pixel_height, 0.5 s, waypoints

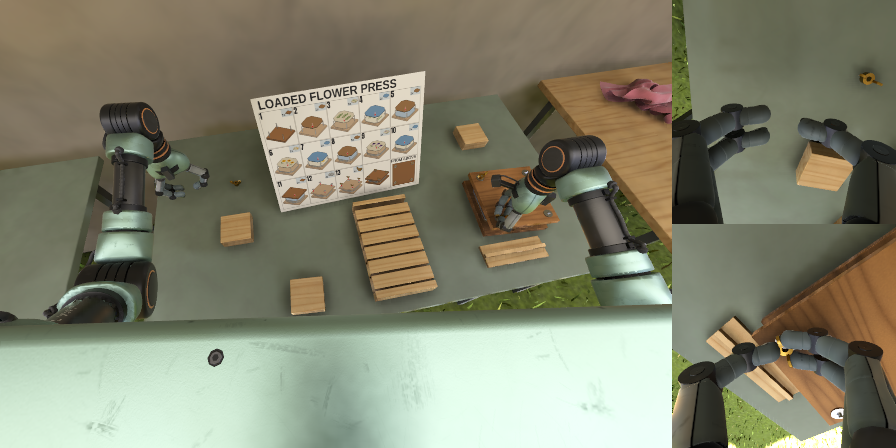R 424 617 326, 0 100 0, 41 0 91, 4, tips 0 -12 129, 12 5 130, -12 12 131. L -391 610 405, 0 100 0, 93 0 38, 24, tips 0 21 130, 12 -20 131, -12 -20 131. Base. Camera 683, 0 89 45, 100 0 0

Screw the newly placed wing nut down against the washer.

R500217066500629500496t500507496i500496498m500490495 L190189073500500500499t500500500i500500500m500501500 B500500500
